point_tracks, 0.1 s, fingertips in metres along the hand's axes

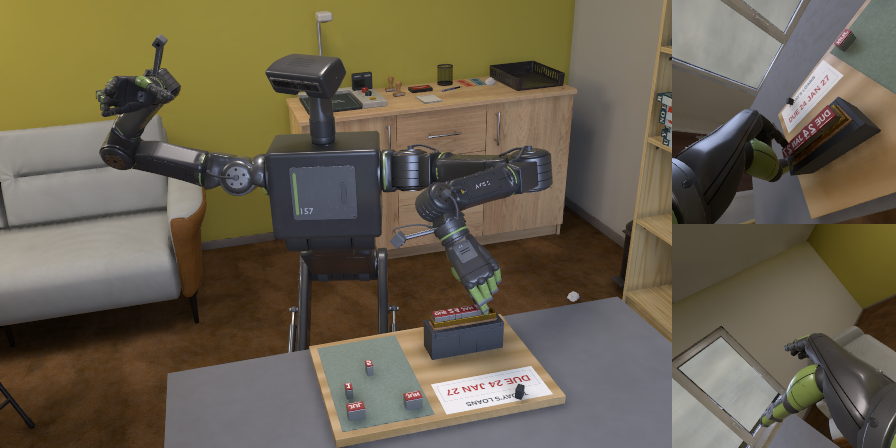R -386 -252 1298, 49 36 -80, -86 5 -51, 96, tips 15 -12 123, 21 106 124, 4 106 125, -13 107 122, -28 104 102. L 285 160 1307, 40 80 44, -22 -38 90, 5, tips 15 -33 124, 16 -62 125, 6 -45 63, -10 -43 56, -22 -41 51. Base. Camera 820, -6 -91 -42
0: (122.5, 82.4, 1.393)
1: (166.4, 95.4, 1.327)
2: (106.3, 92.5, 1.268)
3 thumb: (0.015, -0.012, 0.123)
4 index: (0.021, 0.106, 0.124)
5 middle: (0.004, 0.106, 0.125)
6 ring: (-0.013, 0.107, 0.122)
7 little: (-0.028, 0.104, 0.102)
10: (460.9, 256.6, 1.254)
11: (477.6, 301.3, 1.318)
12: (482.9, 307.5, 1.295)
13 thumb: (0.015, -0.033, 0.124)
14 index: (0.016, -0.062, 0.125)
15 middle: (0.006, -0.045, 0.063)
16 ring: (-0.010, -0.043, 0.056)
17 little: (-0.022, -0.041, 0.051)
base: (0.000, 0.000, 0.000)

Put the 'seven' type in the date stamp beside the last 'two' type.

0: (122.5, 82.5, 1.393)
1: (166.4, 95.5, 1.327)
2: (106.2, 92.6, 1.268)
10: (461.4, 257.0, 1.253)
11: (478.6, 302.4, 1.315)
12: (482.9, 307.3, 1.297)
13 thumb: (0.017, -0.039, 0.122)
14 index: (0.017, -0.054, 0.122)
16 ring: (-0.011, -0.043, 0.056)
17 little: (-0.021, -0.041, 0.051)
